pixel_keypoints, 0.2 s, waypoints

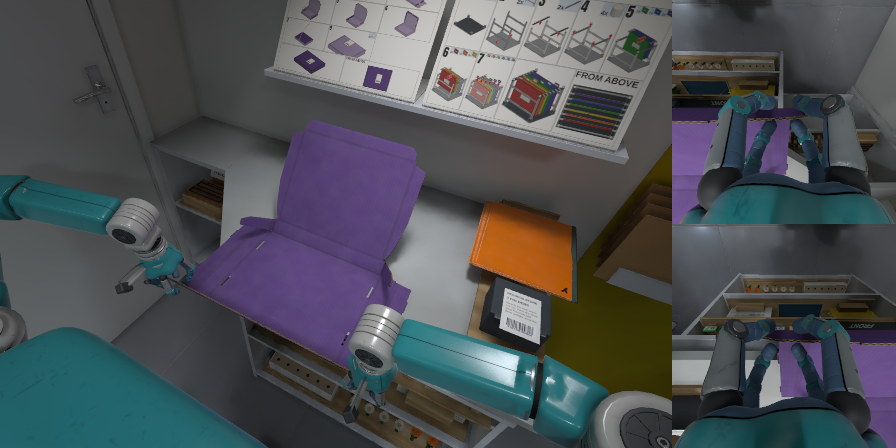R 63 299 644, 1 65 76, -31 -72 62, 29, tips 0 -21 123, 22 0 123, 0 21 123, -21 0 123. L -376 136 790, 0 65 76, -95 24 -21, 30, tips 0 22 123, 21 0 123, 0 -21 123, -22 0 123. Base. Camera 678, 6 -74 -67

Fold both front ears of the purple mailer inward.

R536702515538755511527712516t500500500i500500500m500500500r500500500 L322543512332591511353582511t500500500i501500499m500500499r500500500 B500500500
